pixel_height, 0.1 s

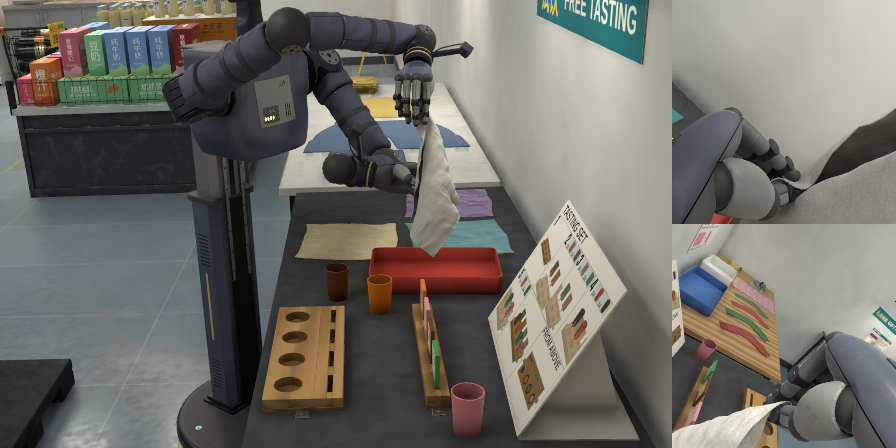R 162 373 1615, -7 91 -41, -15 -42 -90, 0, tips 15 40 125, 22 48 125, 4 48 126, -12 47 121, -28 49 109. L 191 533 1658, 64 20 -74, -76 -2 -65, 0, tips 14 -38 125, 20 -51 126, 4 -48 126, -13 -47 121, -27 -49 109. Base. Camera 785, -1 35 94, 100 4 0

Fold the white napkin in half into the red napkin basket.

R420118411501499500500t502522491i498490496m501494496r500500500l500500500 L436184253501516502500t503479491i499512495m500506497r500500500 B500500500
